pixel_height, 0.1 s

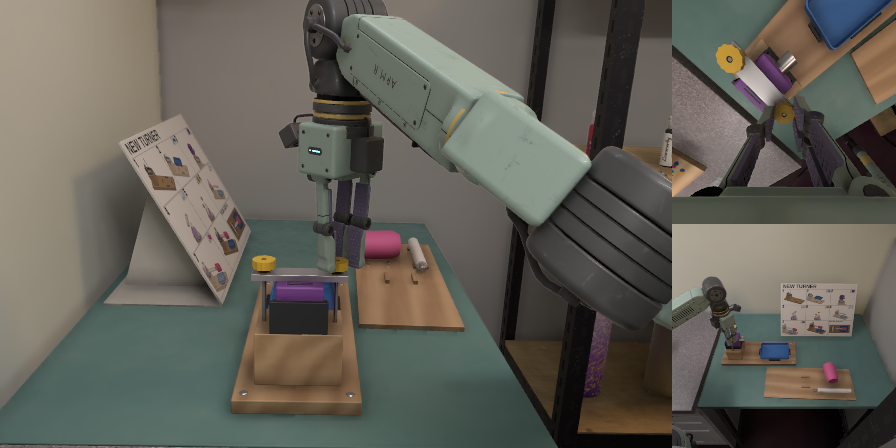R 9 223 672, 0 100 0, 65 0 76, 23. Base. Camera 392, 1 27 96, 100 -3 0

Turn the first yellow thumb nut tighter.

R336250170500554500488 B500500500
